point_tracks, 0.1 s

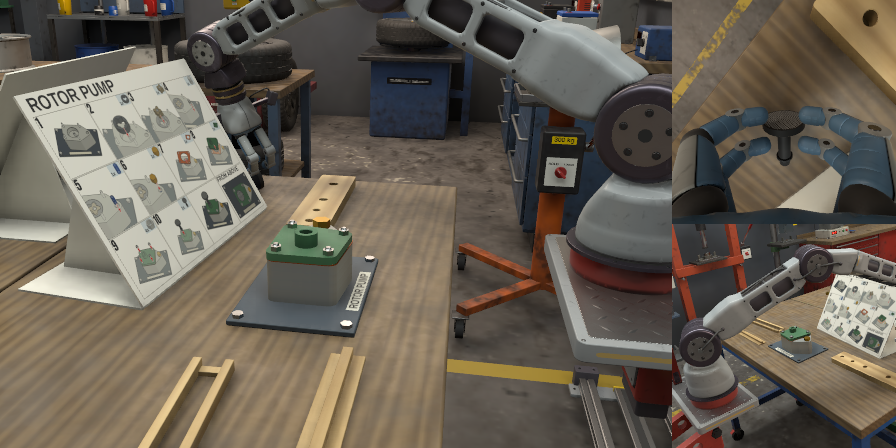R -162 -108 1346, 23 85 48, 54 30 -79, 30, tips 19 -23 131, 18 23 131, -18 23 131, -18 -23 131. Base. Camera 405, 1 -94 -34
0: (235.5, 112.7, 1.288)
1: (247.9, 165.8, 1.365)
2: (259.0, 171.8, 1.326)
3: (0.019, -0.023, 0.131)
4: (0.018, 0.023, 0.131)
5: (-0.018, 0.023, 0.131)
6: (-0.018, -0.023, 0.131)
base: (0.000, 0.000, 0.000)

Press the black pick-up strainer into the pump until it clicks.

0: (236.0, 122.6, 1.294)
1: (248.7, 175.2, 1.370)
2: (258.8, 180.9, 1.334)
3: (0.019, -0.019, 0.131)
4: (0.018, 0.021, 0.131)
5: (-0.018, 0.021, 0.131)
6: (-0.018, -0.021, 0.131)
